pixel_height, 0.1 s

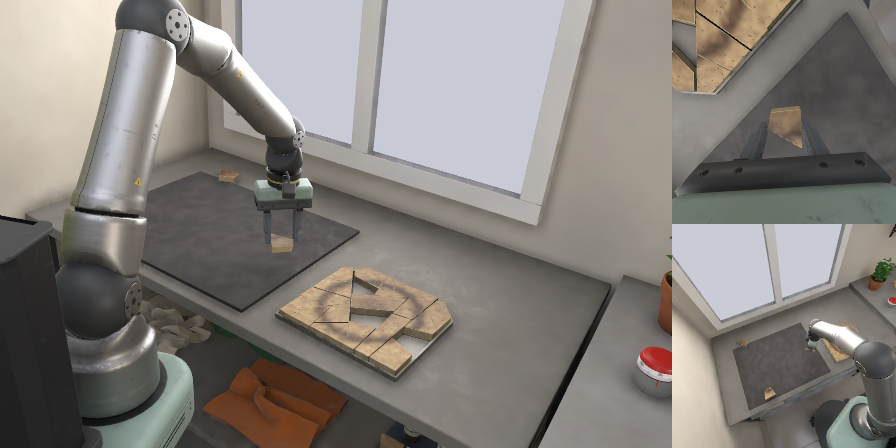R -74 606 1094, 0 100 0, -96 0 -27, 48. Base. Camera 685, 3 46 89, 100 -6 0

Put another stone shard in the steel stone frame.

R303242078499510499490 B500500500
